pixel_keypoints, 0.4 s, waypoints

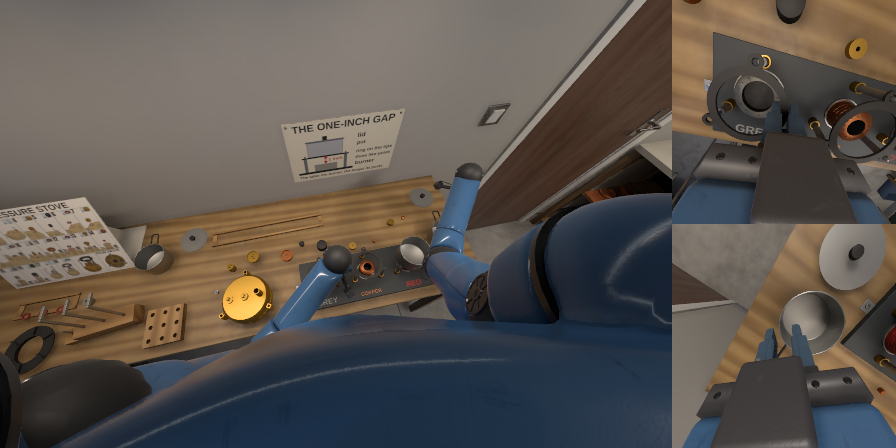R 463 -23 879, 20 59 78, -56 73 -40, 23. L -6 167 792, -4 34 94, 96 -24 13, 12. Base. Camera 859, 0 -49 -87

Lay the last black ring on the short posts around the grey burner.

R623459500618484500614496500 L500562505501568503495571505 B500500500
